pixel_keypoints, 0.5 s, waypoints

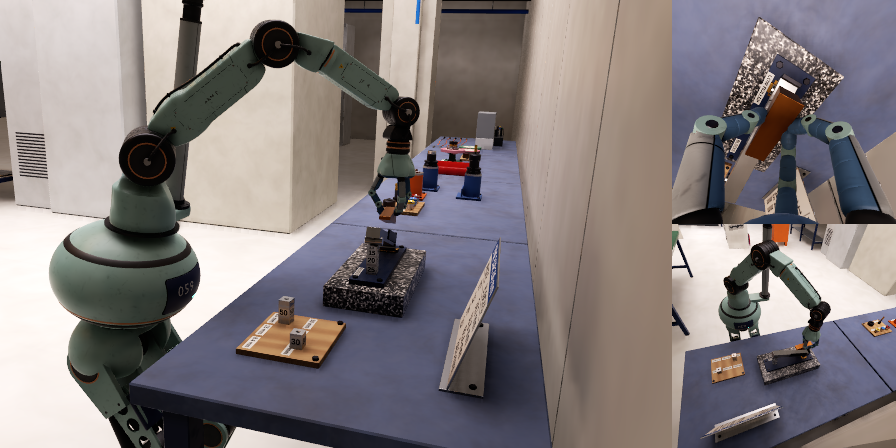R 147 -32 1460, -5 97 23, 96 11 -26, 17, tips 0 -29 145, 8 9 141, -3 9 142. Base. Camera 1298, 4 -97 -25

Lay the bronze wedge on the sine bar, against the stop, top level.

R559415502552484500560485503t500528486i481485484m520481479
